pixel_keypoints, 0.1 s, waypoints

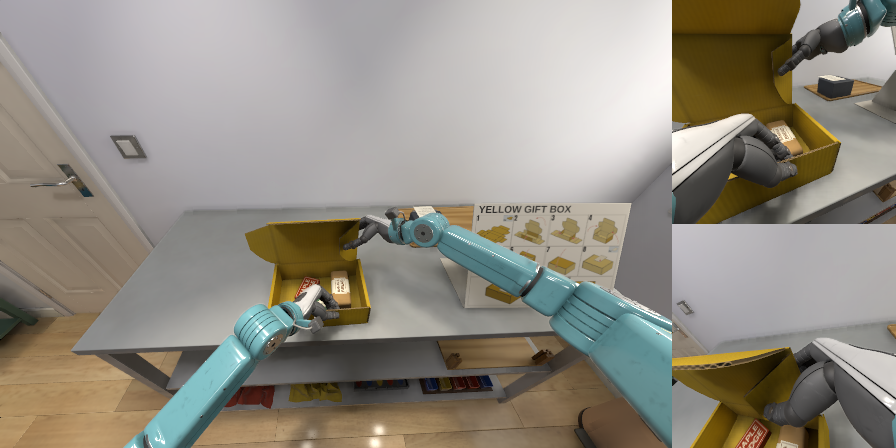R 30 43 622, -84 49 24, -4 -50 86, 32, tips 14 19 125, 21 64 125, 4 69 125. L -3 223 568, 63 57 53, 5 65 -76, 0, tips 16 -41 124, 20 -52 125, 3 -52 124. Base. Camera 602, 0 -77 -63

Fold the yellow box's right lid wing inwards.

R547489507509527513508514501t501500500i500495500m500500500 L466604513498641506498626516t503471485i499520490m501509496 B500500500
